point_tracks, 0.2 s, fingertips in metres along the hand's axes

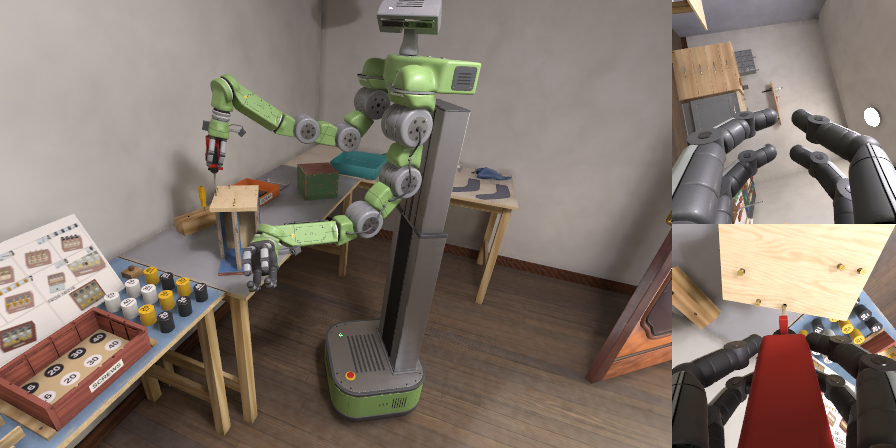R -438 -225 1227, -29 88 37, 37 46 -81, 34, tips 18 -25 145, 18 26 145, -18 26 146, -18 -24 145. L -166 110 729, 9 28 -96, -15 -95 -29, 11, tips 18 14 147, 18 -14 146, -18 -14 147, -18 14 146. Base. Camera 1620, 5 -88 -47
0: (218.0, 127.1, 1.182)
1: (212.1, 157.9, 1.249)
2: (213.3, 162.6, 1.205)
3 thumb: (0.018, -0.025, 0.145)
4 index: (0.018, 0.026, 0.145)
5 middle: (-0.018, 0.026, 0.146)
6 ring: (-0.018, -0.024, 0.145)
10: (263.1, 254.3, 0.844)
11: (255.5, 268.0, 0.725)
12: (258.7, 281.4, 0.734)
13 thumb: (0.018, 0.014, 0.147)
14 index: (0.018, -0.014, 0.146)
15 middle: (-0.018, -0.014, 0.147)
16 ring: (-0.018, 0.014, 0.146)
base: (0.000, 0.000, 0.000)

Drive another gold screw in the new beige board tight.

0: (217.7, 133.8, 1.193)
1: (212.9, 164.8, 1.255)
2: (213.7, 168.3, 1.222)
3 thumb: (0.018, 0.014, 0.124)
4 index: (0.018, -0.027, 0.111)
5 middle: (-0.018, -0.028, 0.111)
6 ring: (-0.018, 0.027, 0.111)
10: (262.2, 254.6, 0.844)
11: (254.2, 268.4, 0.725)
12: (257.5, 281.8, 0.734)
13 thumb: (0.018, 0.014, 0.146)
15 middle: (-0.018, -0.014, 0.146)
16 ring: (-0.018, 0.014, 0.147)
